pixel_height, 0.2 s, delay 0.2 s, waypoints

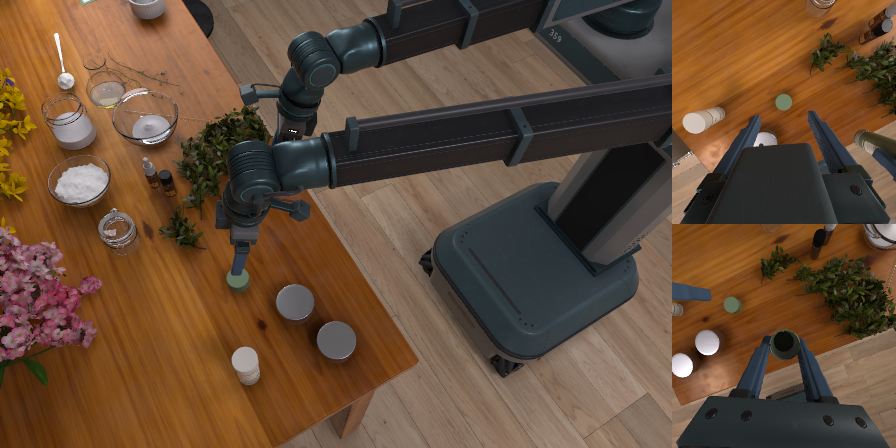R -73 825 612, -29 95 -12, -5 11 99, 37. L -125 832 441, -19 98 5, -10 -7 99, 70. Camera 986, 4 86 51, 100 -5 0

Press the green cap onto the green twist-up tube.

R270156165510500507493 L230242154491490499500
